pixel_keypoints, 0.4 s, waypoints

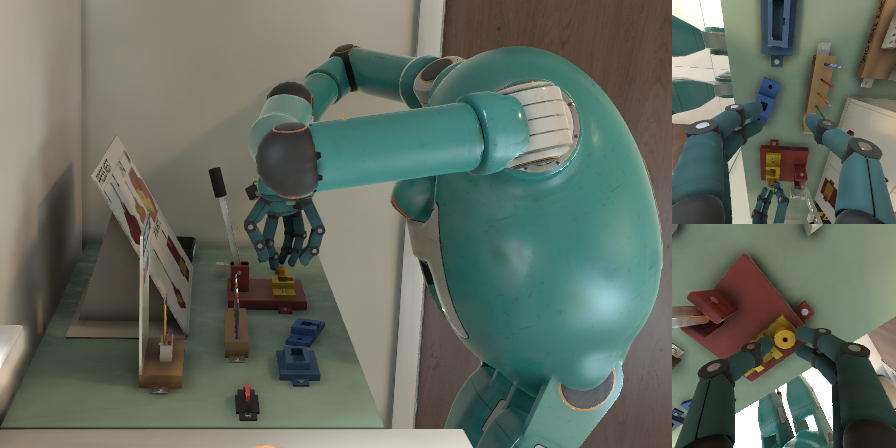R -103 65 1942, -5 97 23, 51 -17 84, 24, tips 0 -21 145, 12 20 146, -12 20 147. L -82 46 1647, -5 97 23, -99 -2 -13, 47, tips 0 33 145, 12 -32 147, -12 -32 147. Base. Camera 566, 5 -97 -22

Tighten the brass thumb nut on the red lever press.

R447460500439556503449551498t500506499i500494500m500495499 L451431500425541500470542500t500499500i500500500m500500500
